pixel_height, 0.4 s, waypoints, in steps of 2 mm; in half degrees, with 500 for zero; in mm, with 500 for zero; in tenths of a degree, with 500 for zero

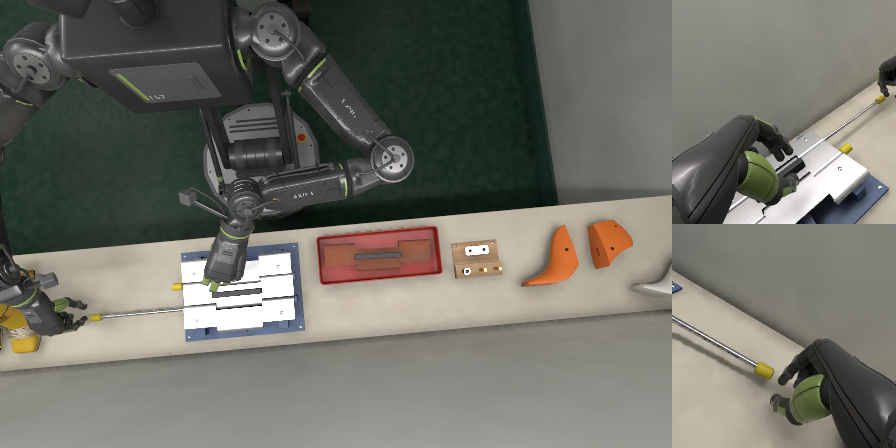R -642 960 -134, 16 99 1, 9 -1 -100, 5, tips 15 32 124, 15 62 125, 7 43 74, -10 40 66, -22 39 60. L -274 848 -23, -35 91 -22, 17 29 94, 24, tips 15 -28 124, 24 -66 125, 6 -66 125, -10 -40 66, -21 -39 60. Base. Camera 1861, 0 100 9, 100 0 0

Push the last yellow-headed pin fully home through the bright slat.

R084311450500500500499t499500500i500500500m500500500r500501500l500500500 L214269507500502500501t500501500i500500500m500499500r500500499l500500500 B500500500
